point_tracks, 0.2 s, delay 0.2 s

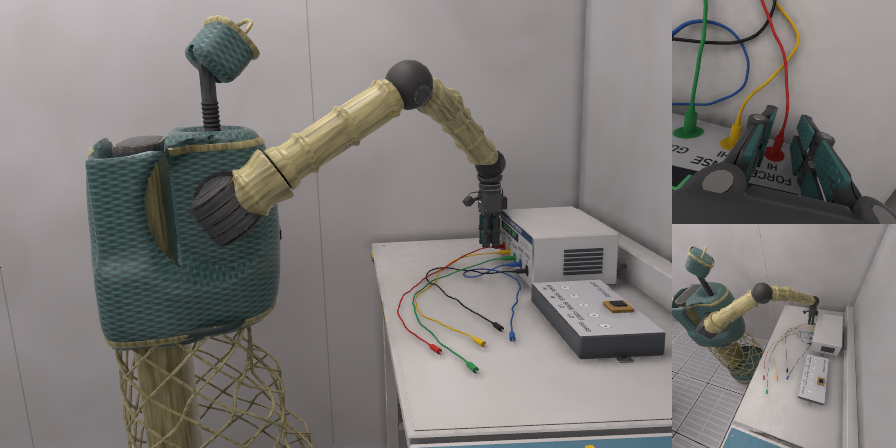R 463 47 1910, 5 97 23, 0 -23 97, 30. Base. Camera 1441, -5 -97 -24
0: (488.8, 199.5, 1.882)
1: (490.3, 240.6, 1.886)
2: (486.5, 236.3, 1.934)
base: (0.000, 0.000, 0.000)

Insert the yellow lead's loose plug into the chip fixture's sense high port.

0: (479.5, 181.1, 1.853)
1: (480.7, 222.9, 1.857)
2: (478.0, 219.0, 1.906)
